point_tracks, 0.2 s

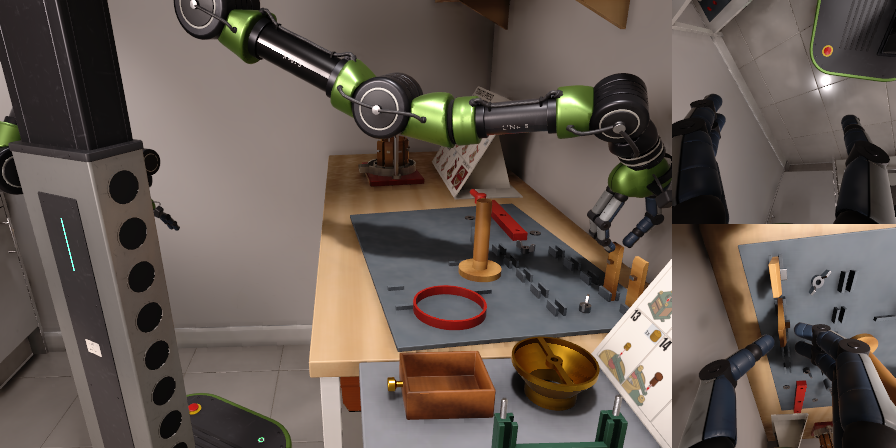R 468 25 833, -1 86 51, -100 4 -9, 22, tips 0 -20 145, 12 19 147, -12 19 147. L -520 49 1450, 19 79 58, -48 59 -65, 126, tips 0 75 145, 12 -74 147, -12 -74 147. Base. Camera 1339, -4 -93 -36
0: (640.9, 172.2, 0.771)
1: (629.4, 237.7, 0.834)
2: (605.6, 238.8, 0.831)
3: (0.000, -0.020, 0.145)
4: (0.012, 0.019, 0.147)
5: (-0.012, 0.019, 0.147)
10: (137.2, 206.0, 1.380)
11: (136.0, 255.9, 1.402)
12: (172.0, 224.8, 1.497)
13: (0.000, 0.075, 0.145)
14: (0.012, -0.074, 0.147)
15: (-0.012, -0.074, 0.147)
base: (0.000, 0.000, 0.000)

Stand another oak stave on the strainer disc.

0: (639.3, 182.8, 0.778)
1: (628.2, 247.3, 0.841)
2: (604.3, 248.4, 0.836)
4: (0.012, 0.020, 0.146)
5: (-0.012, 0.020, 0.146)
10: (137.3, 206.0, 1.380)
11: (136.0, 255.9, 1.402)
12: (172.0, 224.8, 1.497)
